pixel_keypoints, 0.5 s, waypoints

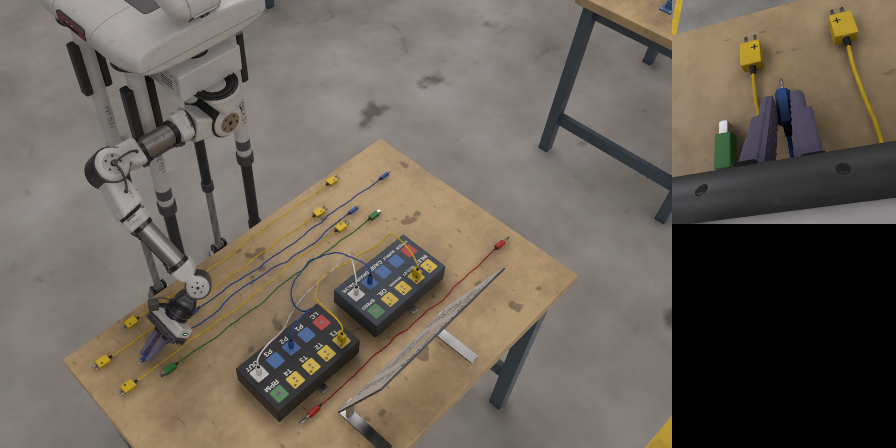R -481 332 1819, -59 80 7, -70 -56 45, 13. Base. Camera 1649, 1 -64 -77

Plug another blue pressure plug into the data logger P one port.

R367585417358645449354637446 B500500500
